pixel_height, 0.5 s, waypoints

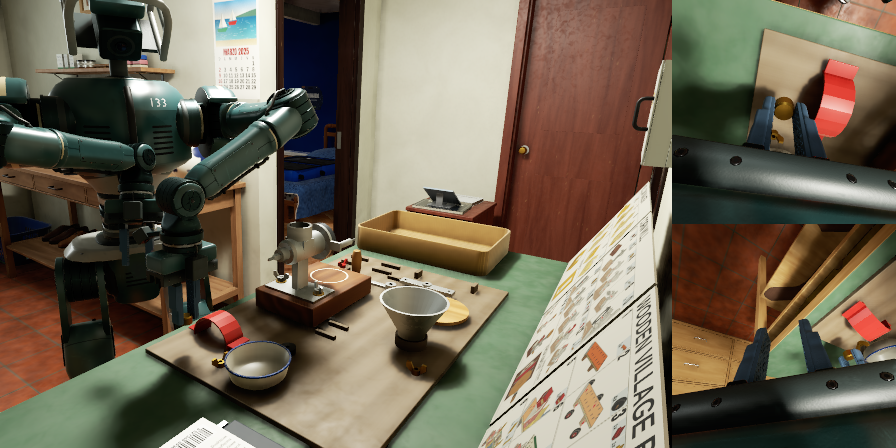R -394 324 856, 8 93 -35, 98 0 22, 33. L -253 369 713, -2 100 -2, 56 2 83, 21. Base. Camera 450, 1 27 96, 100 -3 0

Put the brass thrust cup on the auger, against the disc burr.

R137258126500500500500 L237211247468451539495 B500500500
